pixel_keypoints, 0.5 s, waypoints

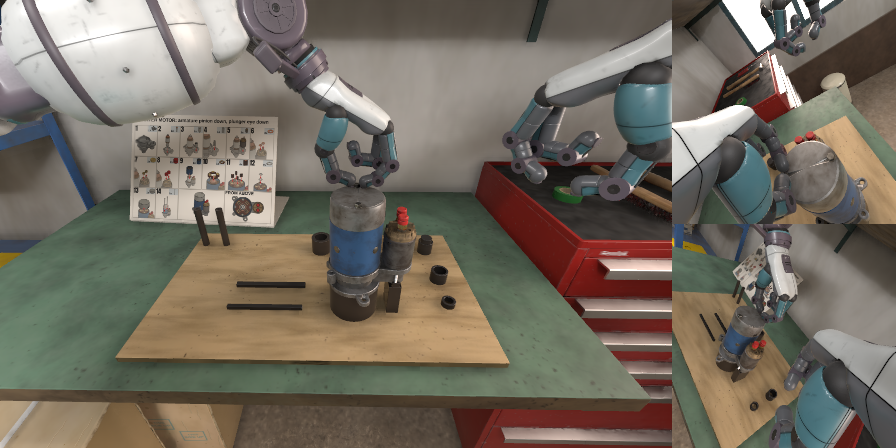R 249 -41 334, 0 85 52, -52 -45 73, 12, tips 24 36 134, 26 81 136, 9 54 93. L 34 -63 480, 0 85 52, -99 6 -10, 0, tips 25 -45 134, 31 -69 136, 9 -54 86. Base. Camera 435, 0 -86 -52

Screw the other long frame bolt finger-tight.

R770264496737453492703436502t500500500i500500500m500500500 L523325499514442498526441499t500501500i500500500m500500500 B500500500
